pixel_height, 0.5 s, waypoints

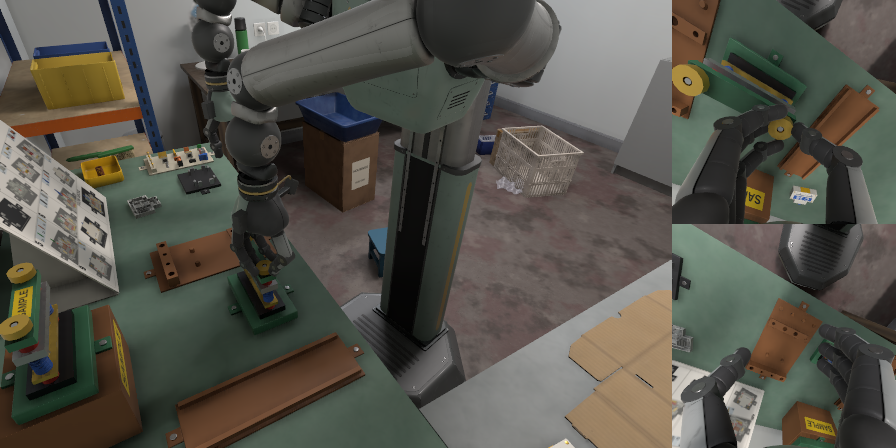R -221 390 809, 4 100 -2, 88 -4 -47, 79, tips 0 -49 145, 23 47 147, 0 48 147, -23 47 147. L -119 462 528, -2 100 1, 83 2 -56, 23, tips 0 17 143, 23 -5 143, 0 -24 147, -23 -6 142. Base. Camera 600, 0 58 81, 100 0 0

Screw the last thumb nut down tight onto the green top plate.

R234154210500500500501t500500500i500500500m500500500r500500500 L264263137501627498486t500491498i500497501m500516496r500496501 B500500500
